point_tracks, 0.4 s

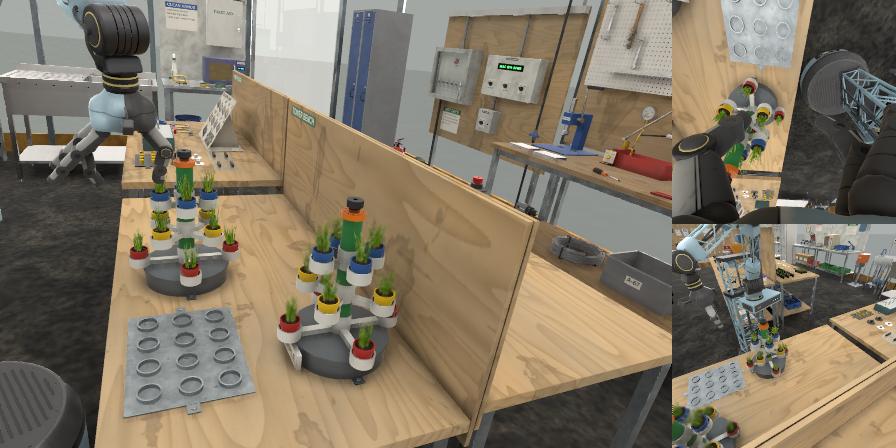R -424 -100 902, -17 84 51, -90 8 -42, 89, tips 0 -57 176, 30 125 157, 0 55 178, -30 125 156. Camera 1408, 10 -92 -37
0: (122.7, 117.2, 0.841)
1: (155.8, 173.2, 0.925)
2: (97.0, 174.8, 0.879)
3: (0.000, -0.057, 0.176)
4: (0.030, 0.125, 0.157)
5: (0.000, 0.055, 0.178)
6: (-0.030, 0.125, 0.156)

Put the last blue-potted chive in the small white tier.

done
